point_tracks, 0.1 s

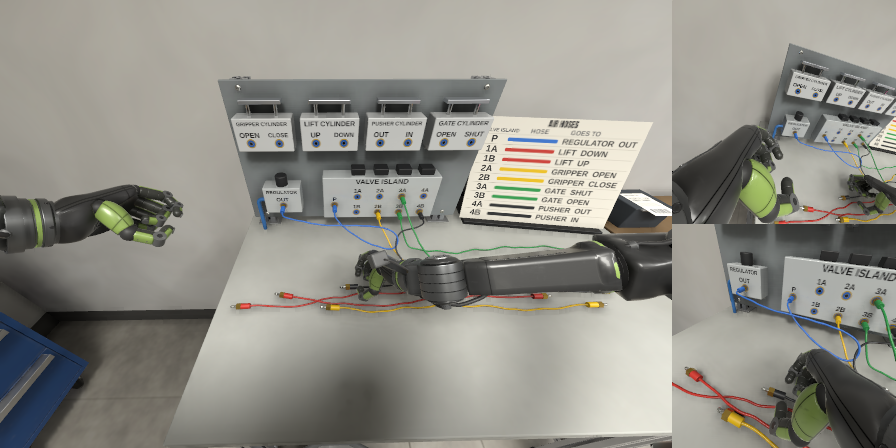R 49 140 553, -51 66 55, -4 -66 75, 15, tips 17 26 106, 17 68 107, 6 43 74, -10 40 66, -21 39 59. L -257 1 392, 78 37 51, 18 64 -75, 15, tips 17 -25 106, 17 -68 108, 7 -43 74, -10 -40 66, -21 -39 60. Base. Camera 1341, 0 -76 -65
0: (388.7, 252.9, 0.487)
1: (356.6, 289.7, 0.540)
2: (355.1, 277.0, 0.566)
3: (0.017, 0.026, 0.106)
4: (0.017, 0.068, 0.107)
5: (0.006, 0.043, 0.074)
6: (-0.010, 0.040, 0.066)
7: (-0.021, 0.039, 0.059)
10: (84.2, 191.8, 0.331)
11: (176.3, 230.8, 0.379)
12: (182.9, 217.0, 0.405)
13: (0.017, -0.025, 0.106)
14: (0.017, -0.068, 0.108)
15: (0.007, -0.043, 0.074)
16: (-0.010, -0.040, 0.066)
17: (-0.021, -0.039, 0.060)
base: (0.000, 0.000, 0.000)

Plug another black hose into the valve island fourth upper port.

0: (387.3, 253.0, 0.492)
1: (355.8, 289.8, 0.544)
2: (354.1, 277.1, 0.571)
10: (84.3, 191.7, 0.331)
11: (176.4, 230.8, 0.379)
12: (182.9, 216.9, 0.405)
14: (0.017, -0.069, 0.108)
16: (-0.010, -0.040, 0.065)
